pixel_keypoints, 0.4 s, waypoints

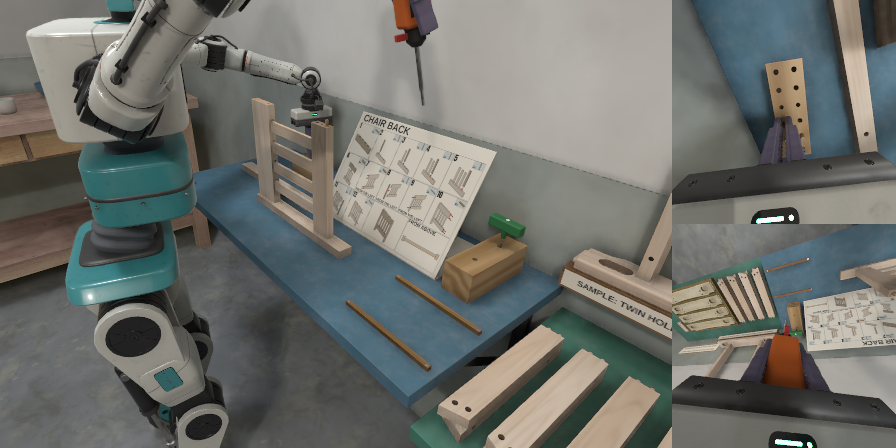R 118 -286 605, 42 77 47, -26 -40 88, 42. L -79 -225 1437, -1 88 48, -89 22 -41, 6. Base. Camera 563, 1 -87 -49

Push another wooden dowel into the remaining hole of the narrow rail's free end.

R550103499589199506574200492 L475331483473386486477385483 B500500500
